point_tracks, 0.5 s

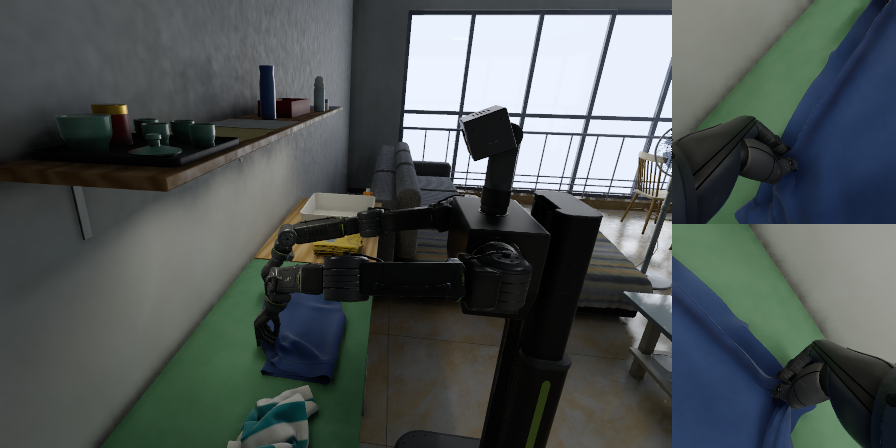R -215 229 1332, 24 90 38, -95 29 -9, 0, tips 13 34 104, 19 44 106, 3 39 106, -11 38 102, -23 73 92. L -179 329 1085, 29 91 28, 94 -23 -24, 0, tips 17 -35 104, 19 -46 107, 4 -32 102, -11 -38 102, -24 -73 92. Base. Camera 1500, 2 -94 -35
0: (264.3, 258.3, 1.287)
1: (277.4, 286.4, 1.333)
2: (271.9, 288.1, 1.331)
3: (0.013, 0.034, 0.104)
4: (0.019, 0.044, 0.106)
5: (0.003, 0.039, 0.106)
6: (-0.011, 0.038, 0.102)
7: (-0.023, 0.073, 0.092)
10: (259.0, 300.9, 1.051)
11: (276.6, 335.6, 1.083)
12: (270.4, 336.7, 1.087)
13: (0.017, -0.035, 0.104)
14: (0.019, -0.046, 0.107)
15: (0.004, -0.032, 0.102)
16: (-0.011, -0.038, 0.102)
17: (-0.024, -0.073, 0.092)
base: (0.000, 0.000, 0.000)

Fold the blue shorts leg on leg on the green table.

0: (261.6, 259.8, 1.290)
1: (275.0, 287.6, 1.336)
2: (269.6, 289.4, 1.335)
3: (0.020, 0.075, 0.074)
4: (0.014, 0.016, 0.090)
5: (0.005, 0.025, 0.097)
7: (-0.022, 0.073, 0.092)
10: (255.5, 302.5, 1.054)
11: (274.2, 336.8, 1.085)
12: (267.9, 338.0, 1.090)
13: (0.020, -0.075, 0.075)
14: (0.013, -0.015, 0.088)
15: (0.005, -0.026, 0.098)
16: (-0.011, -0.039, 0.102)
17: (-0.024, -0.073, 0.093)
